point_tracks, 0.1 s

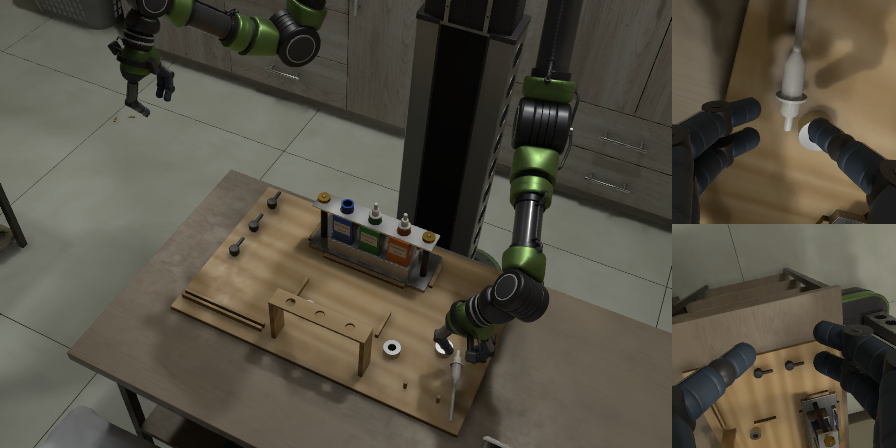R -389 -261 1572, 6 59 81, 54 -70 47, 39, tips 0 -28 145, 12 28 147, -12 28 146. L 250 250 1451, 1 61 79, -98 -15 13, 33, tips 0 26 146, 12 -24 147, -12 -24 147. Base. Camera 1298, 1 -68 -73
0: (137.4, 57.7, 1.475)
1: (143.8, 109.6, 1.558)
2: (161.9, 92.3, 1.586)
3: (0.000, -0.028, 0.145)
4: (0.012, 0.028, 0.147)
5: (-0.012, 0.028, 0.146)
10: (469.8, 318.9, 1.356)
11: (448.3, 347.8, 1.454)
12: (475.1, 352.3, 1.447)
13: (0.000, 0.026, 0.146)
14: (0.012, -0.024, 0.147)
15: (-0.012, -0.024, 0.147)
base: (0.000, 0.000, 0.000)

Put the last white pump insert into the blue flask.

0: (137.3, 58.0, 1.475)
1: (143.7, 109.9, 1.558)
2: (161.9, 92.6, 1.586)
3: (0.000, -0.029, 0.145)
10: (469.7, 319.2, 1.356)
11: (448.3, 348.1, 1.454)
12: (475.0, 352.7, 1.447)
